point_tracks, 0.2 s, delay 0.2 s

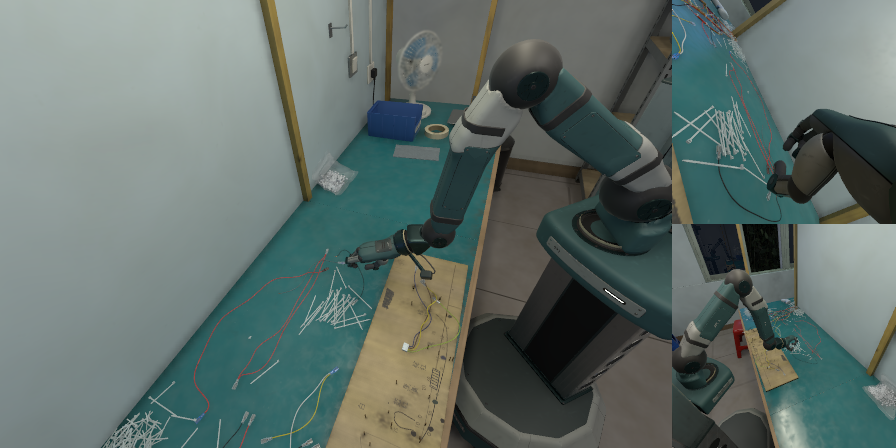R 65 118 869, -33 50 80, -94 -15 -29, 10, tips 17 29 107, 18 65 108, 6 43 74. Camera 775, -8 -73 -68
0: (378.0, 246.8, 0.773)
1: (363.7, 267.0, 0.873)
2: (353.7, 265.7, 0.865)
3: (0.017, 0.029, 0.107)
4: (0.018, 0.065, 0.108)
5: (0.006, 0.043, 0.074)

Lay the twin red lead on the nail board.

0: (355.3, 222.6, 0.841)
1: (351.1, 248.0, 0.936)
2: (341.3, 245.6, 0.935)
3: (0.017, 0.030, 0.106)
4: (0.017, 0.064, 0.108)
